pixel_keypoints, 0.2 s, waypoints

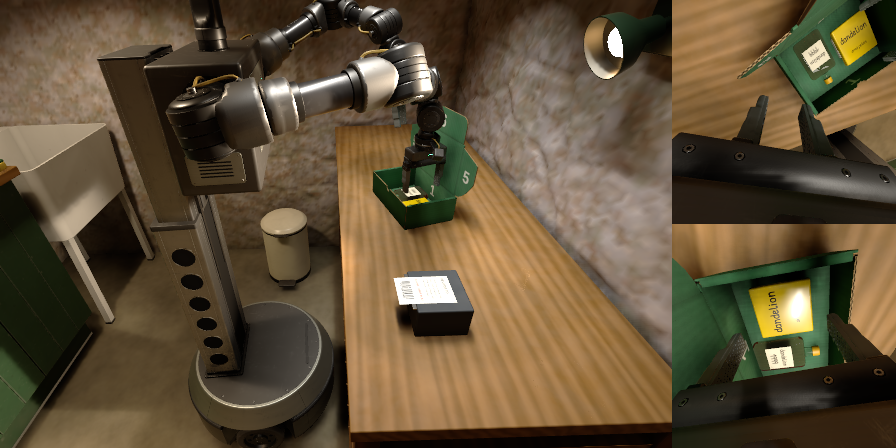R 255 -116 1040, 3 82 57, -93 23 -28, 97. L 212 -337 1152, 18 90 41, -53 44 -73, 37. Base. Camera 598, -2 -83 -56

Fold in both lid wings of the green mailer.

R592369459596421474576437451 L571278493566338503576334487 B500500500
